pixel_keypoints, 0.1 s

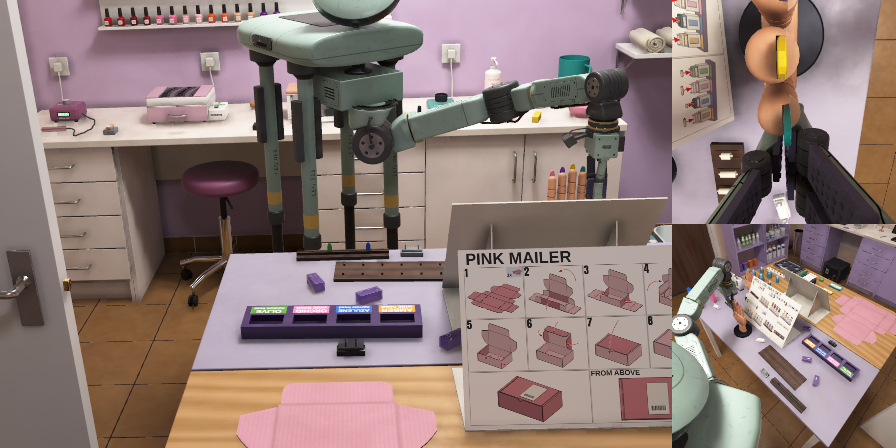R 592 -71 1803, 4 92 38, 3 -38 92, 1. Base. Camera 830, -4 -92 -38

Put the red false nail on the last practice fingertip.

R762375500760455496755447504 B500500500
